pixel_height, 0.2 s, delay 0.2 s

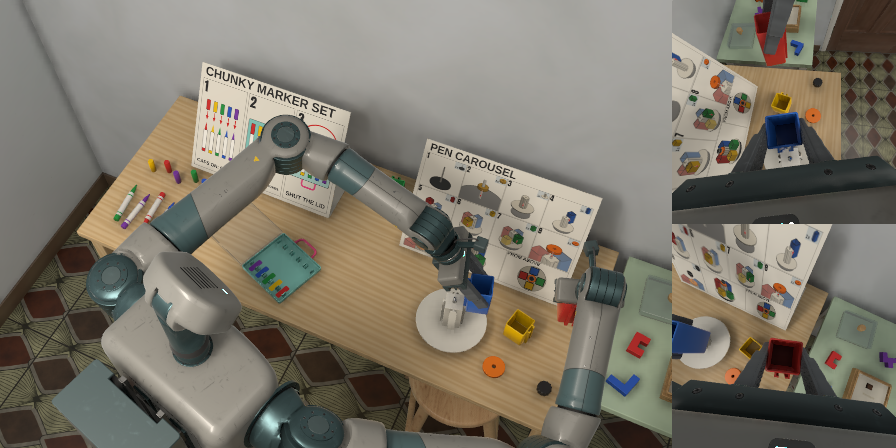R 455 1574 812, 6 92 39, 99 0 -14, 51. L 262 1588 842, 49 87 -9, -19 0 -98, 51. Base. Camera 1775, -3 84 54, 100 4 0

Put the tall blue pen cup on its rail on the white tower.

R574298201500500500490 L481292178499500500490 B500500500
